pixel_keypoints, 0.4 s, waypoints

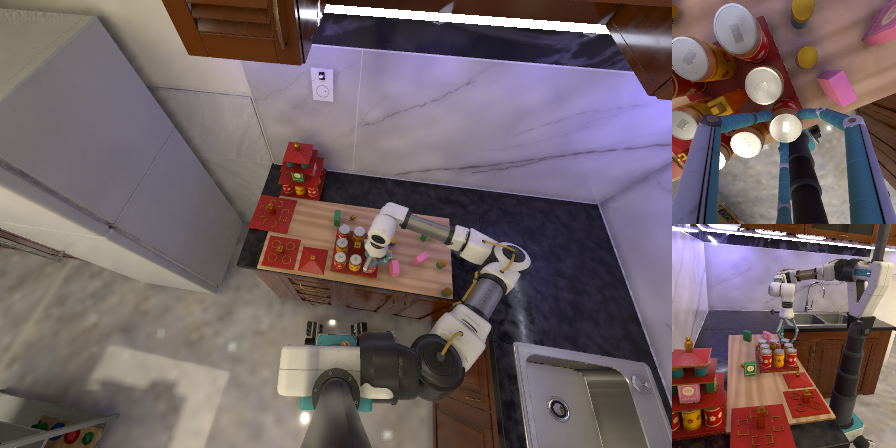R 150 158 1074, 0 47 88, 45 79 -43, 47, tips 0 -26 198, 26 16 199, -28 17 199. Base. Camera 1136, 0 -46 -89

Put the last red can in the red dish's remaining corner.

R538537494529542498539565492t500497500i503501500m497502500 B501500500
